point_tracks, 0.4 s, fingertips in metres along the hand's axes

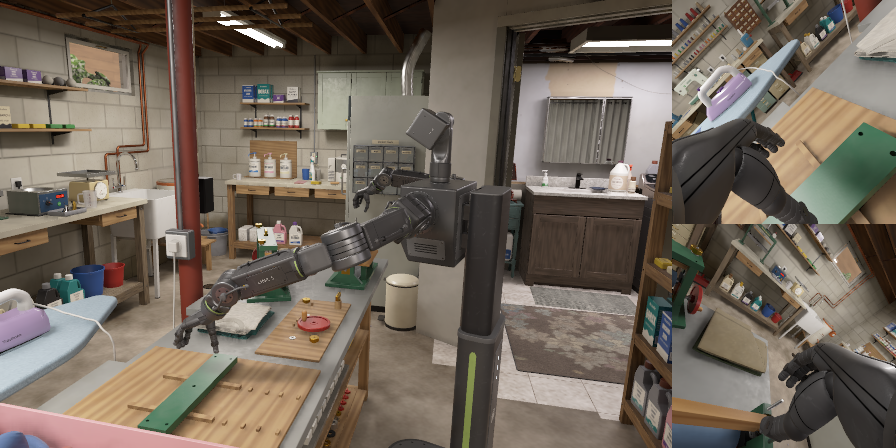R 113 -74 2164, -15 93 34, -75 -33 57, 44, tips 12 11 105, 18 67 105, 4 67 105, -11 68 102, -23 70 92. L -342 305 1177, -4 97 24, 94 12 -33, 80, tips 13 7 104, 18 -86 105, 4 -86 105, -10 -86 102, -24 -85 87. Base. Camera 667, 2 -98 -20
0: (364.0, 182.2, 2.123)
1: (365.0, 209.2, 2.146)
2: (354.2, 204.9, 2.182)
3 thumb: (0.012, 0.011, 0.105)
4 index: (0.018, 0.067, 0.105)
5 middle: (0.004, 0.067, 0.105)
6 ring: (-0.011, 0.068, 0.102)
7 little: (-0.023, 0.070, 0.092)
10: (197.7, 300.0, 1.149)
11: (216.1, 348.5, 1.160)
12: (182.7, 340.4, 1.194)
13 thumb: (0.013, 0.007, 0.104)
14 index: (0.018, -0.086, 0.105)
15 middle: (0.004, -0.086, 0.105)
16 ring: (-0.010, -0.086, 0.102)
17 little: (-0.024, -0.085, 0.087)
base: (0.000, 0.000, 0.000)

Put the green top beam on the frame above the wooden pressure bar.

0: (363.9, 182.2, 2.123)
1: (364.9, 209.2, 2.146)
2: (354.2, 204.9, 2.182)
4 index: (0.018, 0.068, 0.106)
5 middle: (0.004, 0.066, 0.105)
6 ring: (-0.010, 0.068, 0.102)
7 little: (-0.023, 0.069, 0.092)
10: (190.6, 323.3, 1.116)
11: (211.5, 372.3, 1.128)
12: (174.6, 366.8, 1.151)
14 index: (0.018, -0.085, 0.105)
15 middle: (0.004, -0.085, 0.105)
